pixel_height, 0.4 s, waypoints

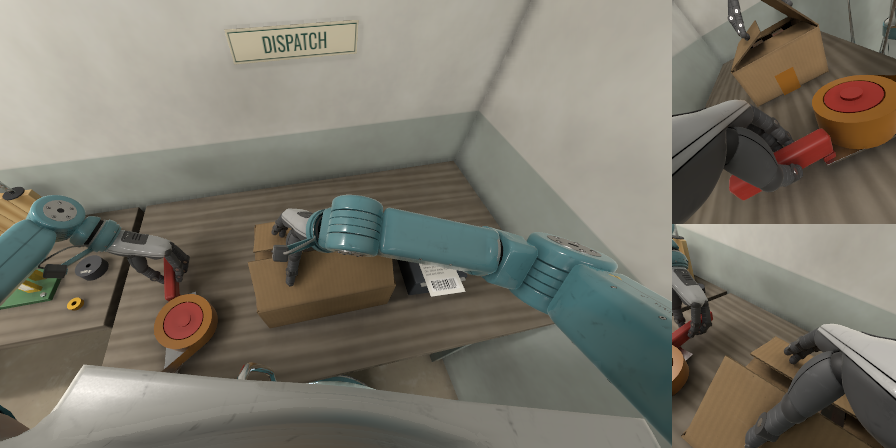R -101 444 248, -40 90 -18, -32 5 94, 96, tips 15 -13 123, 21 106 124, 5 101 126. L -378 555 249, 9 96 -25, -94 0 -34, 17, tips 15 -30 124, 24 -62 126, 6 -62 125. Base. Head 5 54. Camera 604, 0 81 58, 100 0 0

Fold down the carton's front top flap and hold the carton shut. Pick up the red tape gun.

R284255130510505502500t500501501i500499500m498503500 L150272125488500496485t501482494i499511496m500507497 B500500500
